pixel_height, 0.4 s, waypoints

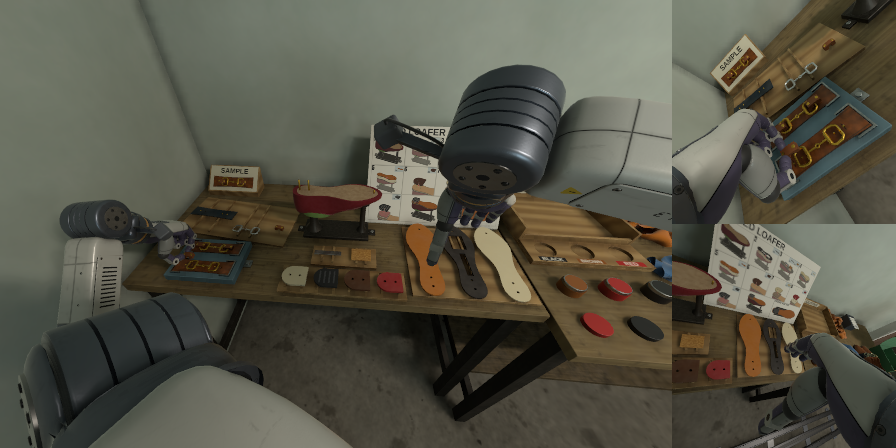R 176 269 278, 0 100 0, 61 0 79, 96, tips 15 -12 123, 21 106 124, 4 106 125, -13 107 122, -28 104 102. L -390 483 419, -1 100 -5, -18 -5 -98, 2, tips 18 -34 106, 18 -57 108, 6 -45 63, -10 -43 56, -22 -41 51. Base. Head 38 42. Camera 532, 0 66 75, 100 0 0

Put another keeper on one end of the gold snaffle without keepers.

R446234263 L182260040499499501498t501497498i500505498m500501500r500500500l501501501 B500500500
